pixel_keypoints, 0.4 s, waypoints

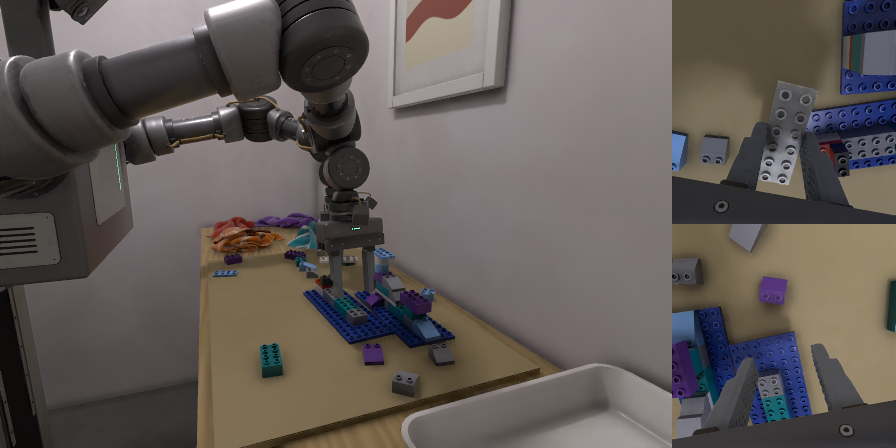R 32 113 650, 7 99 8, -91 10 -40, 50. L 7 81 926, 0 98 20, 3 20 -98, 31. Base. Camera 361, -1 -98 -20

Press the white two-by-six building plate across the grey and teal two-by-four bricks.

R514466357533573385494583379 L502475428499551448504549412 B500500500
